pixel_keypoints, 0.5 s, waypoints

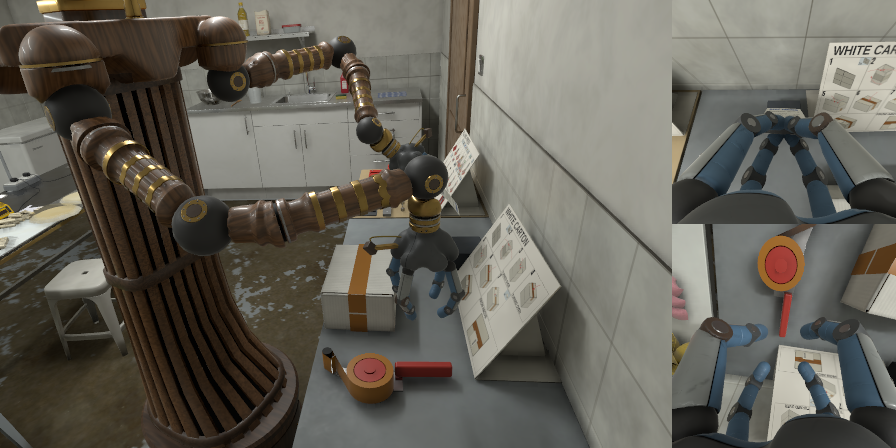R 187 167 911, 7 90 44, 66 -37 65, 70, tips 0 -45 179, 45 0 179, 0 45 179, -45 0 179. L 323 -116 1346, 78 60 17, 33 -16 -93, 0, tips 0 10 177, 10 1 178, 1 -9 177, -10 0 177. Base. Camera 1544, -7 -90 -43

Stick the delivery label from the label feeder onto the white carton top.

R571530548563606568579585542t500514500i484500500m500485500r515500500 L563410509589451495587452489t502477484i470499478m497526482r524502484 B500500500
